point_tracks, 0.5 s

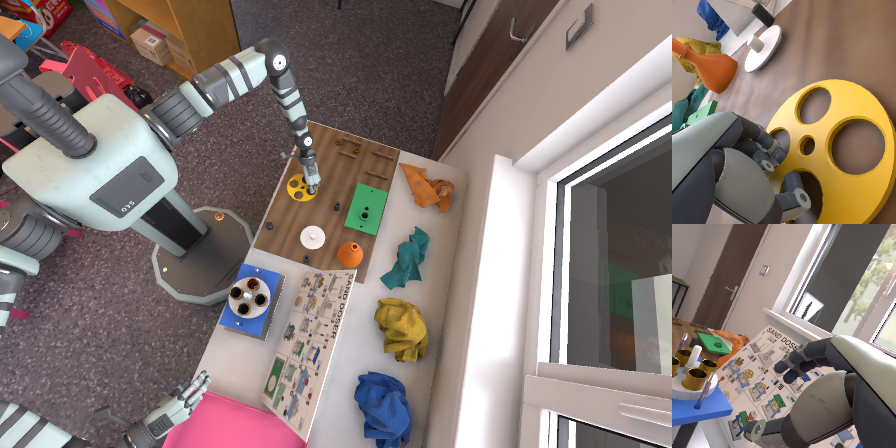R -333 368 711, 20 -29 93, 86 -40 -31, 50, tips 13 8 105, 20 71 105, 5 71 105, -8 34 55. L -105 -149 1206, -10 34 93, -38 -88 28, 4, tips 15 -27 90, 15 -50 91, 5 -36 60, -8 -34 53. Base. Camera 1829, 10 -35 -93
0: (154.3, 427.3, 0.599)
1: (182.6, 383.6, 0.722)
2: (203.8, 376.4, 0.700)
3: (0.013, 0.008, 0.105)
4: (0.020, 0.071, 0.105)
5: (0.005, 0.071, 0.105)
6: (-0.008, 0.034, 0.055)
10: (309.0, 170.4, 1.094)
11: (307.4, 183.1, 1.209)
12: (309.5, 188.2, 1.202)
13: (0.015, -0.027, 0.090)
14: (0.015, -0.050, 0.091)
15: (0.005, -0.036, 0.060)
16: (-0.008, -0.034, 0.053)
base: (0.000, 0.000, 0.000)

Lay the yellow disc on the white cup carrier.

0: (154.4, 427.1, 0.599)
1: (182.7, 383.4, 0.722)
2: (203.9, 376.3, 0.700)
10: (305.7, 170.2, 1.017)
11: (304.2, 184.4, 1.132)
12: (306.2, 189.0, 1.126)
13: (0.016, -0.032, 0.088)
14: (0.016, -0.045, 0.089)
15: (0.005, -0.036, 0.055)
16: (-0.008, -0.034, 0.050)
